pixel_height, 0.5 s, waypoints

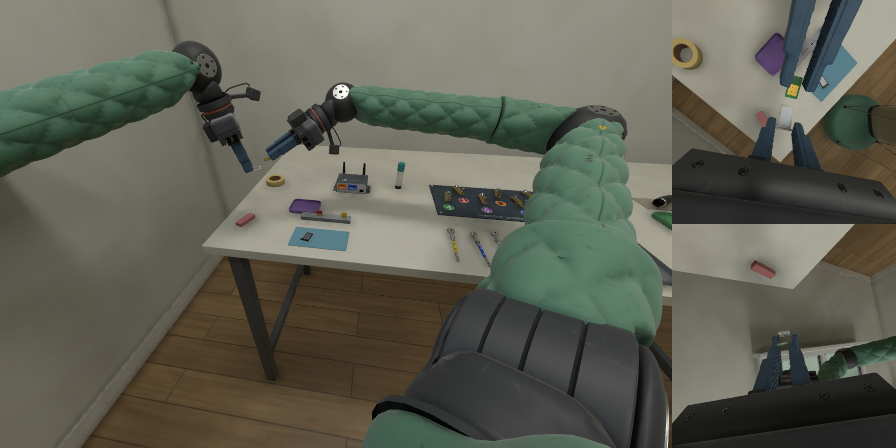R -154 223 620, -82 48 -30, 39 9 -92, 15. L -215 245 596, 25 96 7, 36 -3 -93, 23. Camera 425, 0 58 82, 100 0 0

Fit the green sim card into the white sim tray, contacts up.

R260156194500501501499 L246164180500500500497
